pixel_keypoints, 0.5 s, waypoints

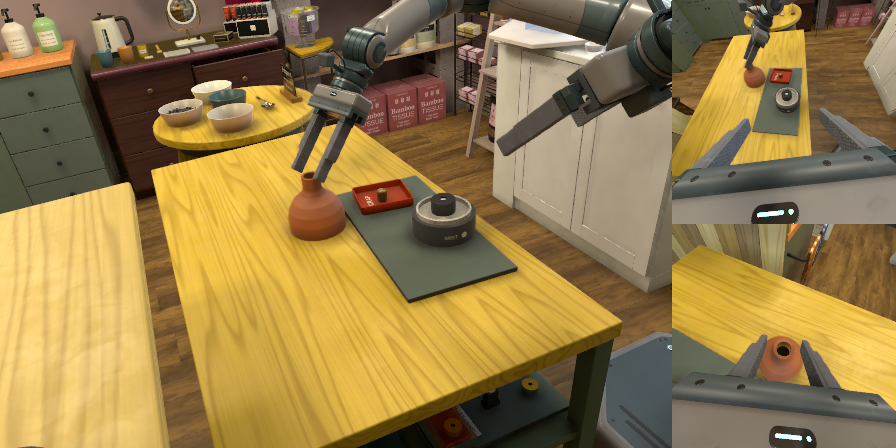R -52 -106 1056, -42 91 6, -62 -33 71, 63. L 279 -126 712, -30 28 91, 86 -34 39, 128. Camera 568, -12 -85 -51

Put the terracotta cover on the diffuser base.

R499349510486440510462423509 L777287500
